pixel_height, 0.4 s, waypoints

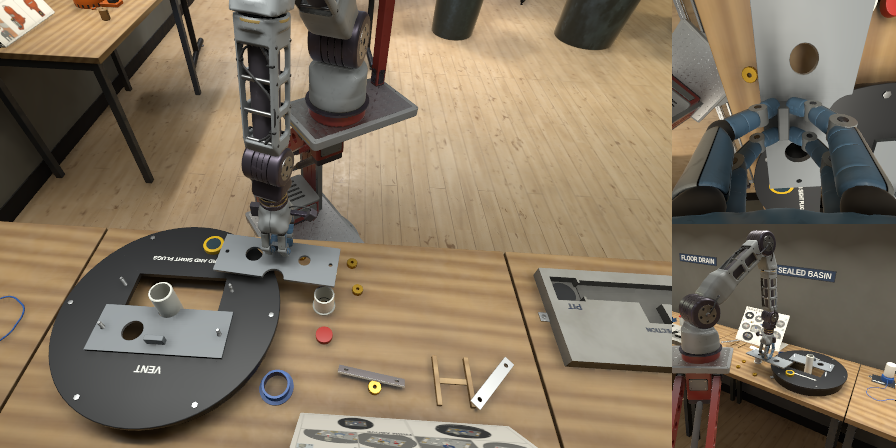R -111 715 554, 1 100 0, -13 0 -99, 5, tips 18 -11 145, 18 10 146, -18 10 146, -18 -11 145. Base. Camera 836, 2 75 66, 100 -3 0

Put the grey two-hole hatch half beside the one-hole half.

R206247137500496500495t500531480i500458468m500457466r500542468 B500500500
